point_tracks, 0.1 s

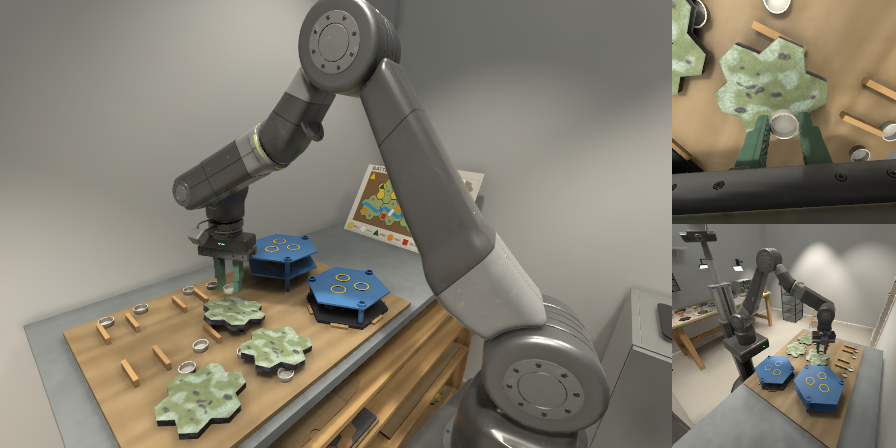R -234 134 705, -5 95 31, -98 -11 17, 28. Base. Camera 458, 5 -95 -32
0: (225.9, 232.8, 0.667)
1: (238.8, 285.4, 0.701)
2: (218.9, 282.3, 0.709)
base: (0.000, 0.000, 0.000)

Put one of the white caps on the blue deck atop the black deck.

0: (251.4, 230.4, 0.675)
1: (262.5, 282.3, 0.709)
2: (244.1, 279.6, 0.717)
